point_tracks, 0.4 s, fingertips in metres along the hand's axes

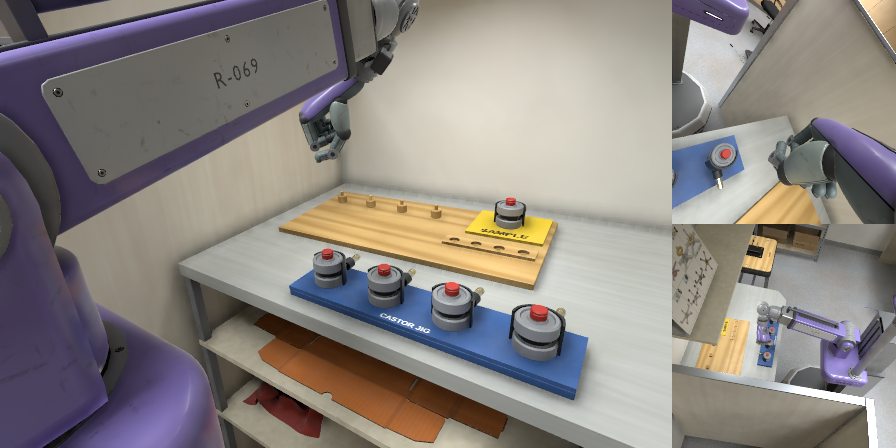R -5 -104 641, 18 83 53, -98 11 17, 0, tips 35 65 101, 17 33 77, 5 29 74, -8 26 69, -19 29 65. Base. Camera 365, -7 -92 -39
0: (316.4, 82.2, 0.578)
1: (338.2, 157.3, 0.639)
2: (326.0, 159.0, 0.643)
3 thumb: (0.035, 0.065, 0.101)
4 index: (0.017, 0.033, 0.077)
5 middle: (0.005, 0.029, 0.074)
6 ring: (-0.008, 0.026, 0.069)
7 little: (-0.019, 0.029, 0.065)
base: (0.000, 0.000, 0.000)

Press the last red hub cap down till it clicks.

0: (316.6, 82.2, 0.578)
1: (357.0, 154.6, 0.634)
2: (308.0, 161.5, 0.648)
3 thumb: (0.022, 0.000, 0.123)
4 index: (0.022, 0.089, 0.123)
5 middle: (0.004, 0.091, 0.123)
6 ring: (-0.012, 0.078, 0.121)
7 little: (-0.026, 0.067, 0.103)
